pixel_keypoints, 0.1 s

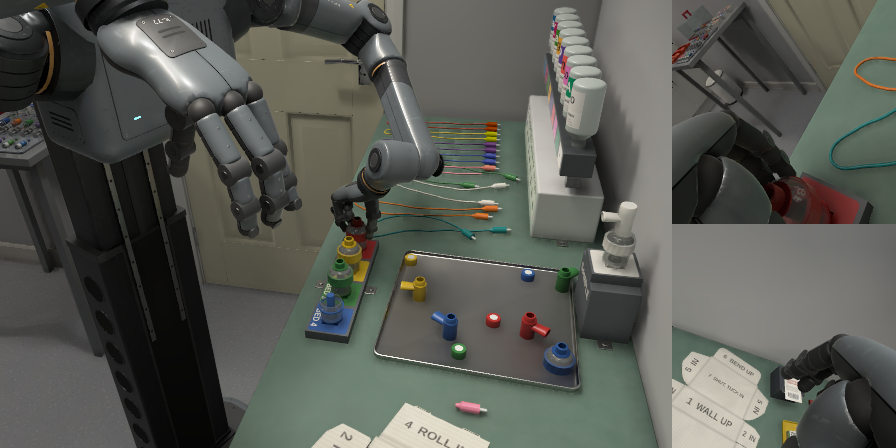R -90 -35 479, 4 84 53, 79 30 -53, 96, tips 17 -13 122, 29 106 123, 6 107 125, -18 107 121. L 45 8 1223, 3 84 54, 69 37 -62, 39, tips 19 -18 124, 26 -74 125, 6 -74 125, -14 -43 56. Base. Camera 729, -4 -85 -53

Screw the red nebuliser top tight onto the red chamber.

R366209500 L520428500528510504513498496t498491498i500504499m500504499r500500500 B500500500
